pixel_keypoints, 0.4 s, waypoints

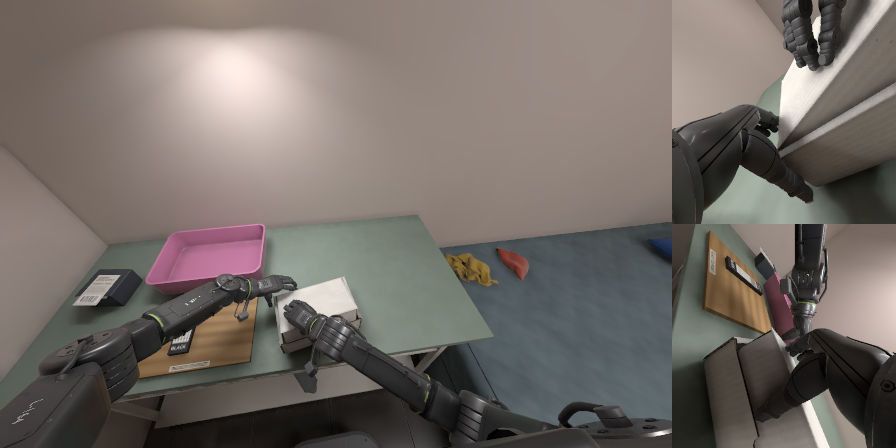R -105 287 649, -10 47 88, -82 -53 20, 81, tips 13 -7 104, 16 89 104, 4 90 106, -11 90 103, -24 88 86. L -182 248 767, 24 61 76, -83 53 -16, 81, tips 13 10 103, 19 -89 104, 3 -90 105, -10 -90 102, -24 -88 86. Base. Head -9 43. Camera 756, 0 -73 -68

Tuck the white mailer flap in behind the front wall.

R461640500475662499451632498t500502500i503500500m500499499r500500500l500500500 L430583504434617504459591504t500500501i499500500m500500500r500500500l500501500 B500500500
